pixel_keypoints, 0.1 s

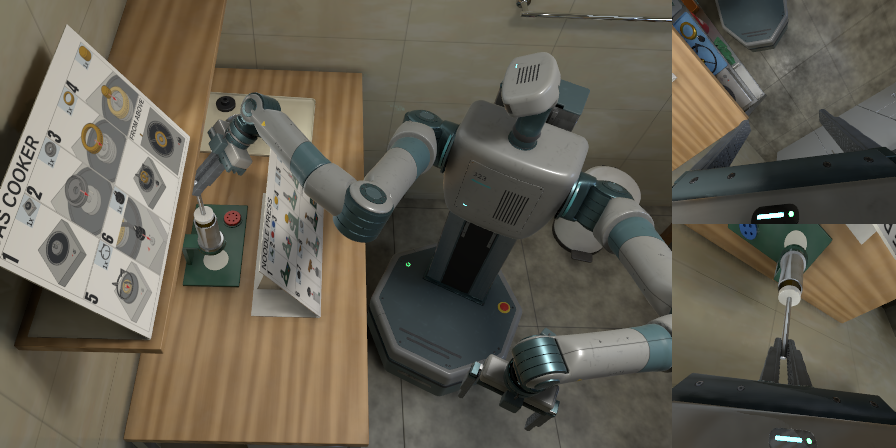R -337 -87 1400, -66 63 40, 44 76 -47, 11. L 318 363 1160, -4 54 84, 89 40 -22, 128. Base. Camera 1505, 4 -54 -84

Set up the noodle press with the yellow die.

R389399506359444504362453508 L675743500694797500623745500 B500500500
